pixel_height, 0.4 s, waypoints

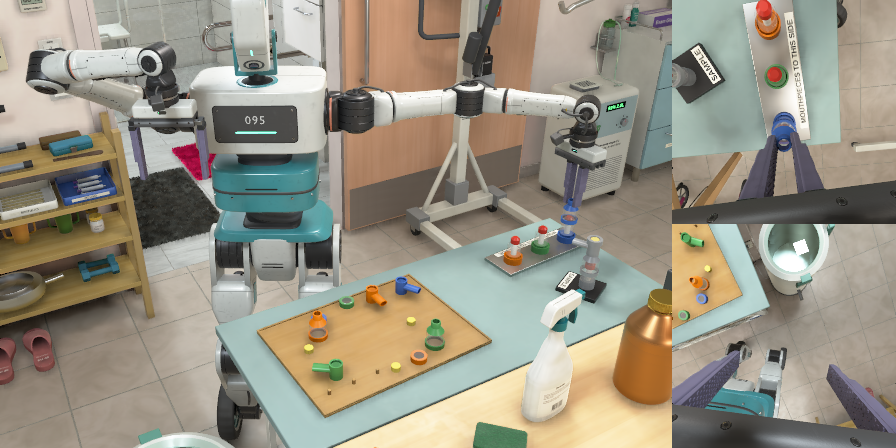R -375 670 1412, 0 100 0, -100 0 4, 128. L 620 894 1667, 0 100 0, -51 0 86, 20. Base. Camera 1030, -1 50 87, 100 2 0

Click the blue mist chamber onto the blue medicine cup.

L570205118500500500490 B500500500
